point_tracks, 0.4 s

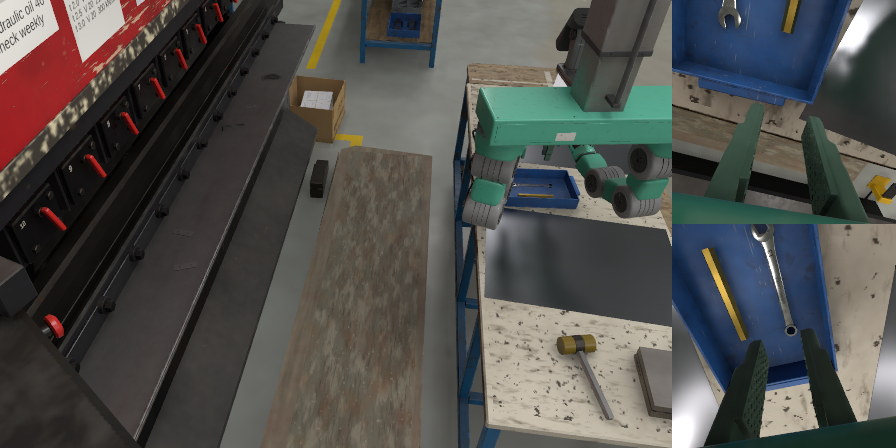R 838 -266 2297, 0 76 65, 6 -65 75, 30. L 679 -212 2232, 0 76 65, -6 65 -75, 34. Base. Camera 2247, 0 -76 -65
0: (552.0, 130.7, 2.219)
1: (545.8, 160.0, 2.279)
2: (543.1, 153.0, 2.316)
10: (516.0, 142.2, 2.154)
11: (510.7, 172.5, 2.212)
12: (508.3, 164.4, 2.253)
base: (0.000, 0.000, 0.000)

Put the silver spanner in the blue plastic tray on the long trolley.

done
